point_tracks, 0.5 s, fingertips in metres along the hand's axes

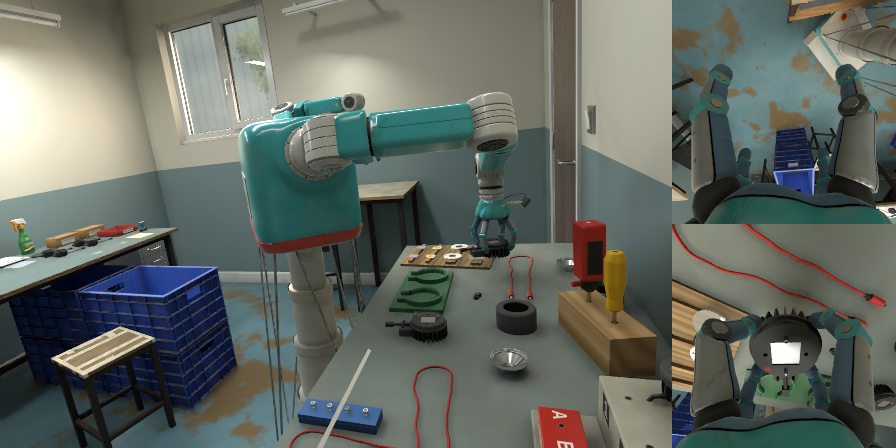R 425 55 1113, 13 97 21, -71 24 -66, 69, tips 0 -40 123, 43 0 123, 0 43 123, -40 0 123. L 90 -235 1549, 12 97 22, 25 19 -95, 126, tips 0 73 123, 73 0 123, 0 -73 123, -73 0 123. Base. Camera 453, -13 -97 -23
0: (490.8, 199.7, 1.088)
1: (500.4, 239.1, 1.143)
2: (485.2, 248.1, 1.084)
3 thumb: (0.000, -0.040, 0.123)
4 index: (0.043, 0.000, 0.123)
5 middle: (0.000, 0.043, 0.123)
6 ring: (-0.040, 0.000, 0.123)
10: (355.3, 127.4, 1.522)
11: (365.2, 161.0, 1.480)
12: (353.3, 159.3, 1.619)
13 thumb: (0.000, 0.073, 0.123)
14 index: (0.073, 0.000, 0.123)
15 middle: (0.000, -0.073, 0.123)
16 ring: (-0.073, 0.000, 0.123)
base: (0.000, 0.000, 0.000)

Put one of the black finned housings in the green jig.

0: (490.6, 199.4, 1.087)
1: (498.9, 239.6, 1.138)
2: (486.3, 247.1, 1.088)
3 thumb: (0.000, -0.011, 0.113)
4 index: (0.001, 0.002, 0.106)
5 middle: (0.003, 0.001, 0.106)
6 ring: (0.000, 0.002, 0.106)
10: (355.6, 127.3, 1.521)
11: (365.5, 160.8, 1.479)
12: (353.5, 159.1, 1.618)
base: (-0.012, 0.013, -0.262)
